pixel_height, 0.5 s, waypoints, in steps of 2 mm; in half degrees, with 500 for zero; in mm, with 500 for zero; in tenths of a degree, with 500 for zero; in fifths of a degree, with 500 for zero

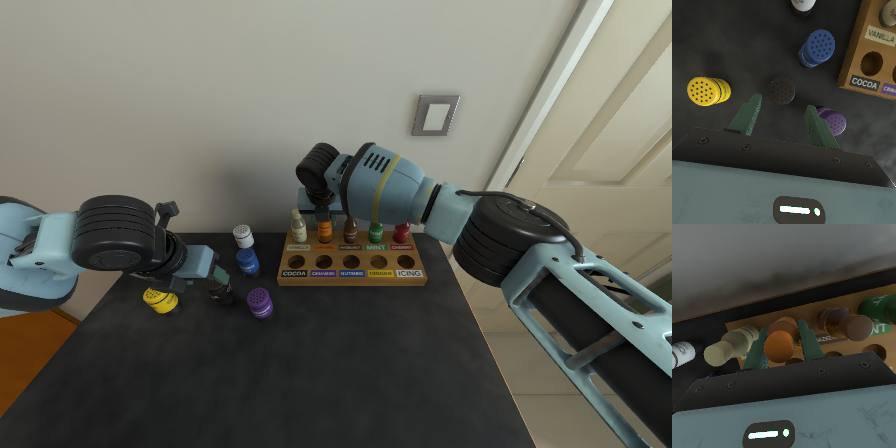R -31 402 457, 0 94 34, 100 0 -1, 37. L -263 385 262, 0 94 34, 100 0 0, 61. Base. Head 0 42. Camera 1352, 0 67 74, 100 0 0

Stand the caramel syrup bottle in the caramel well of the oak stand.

R324223471500499500494 L205277484500500501500 B500500500
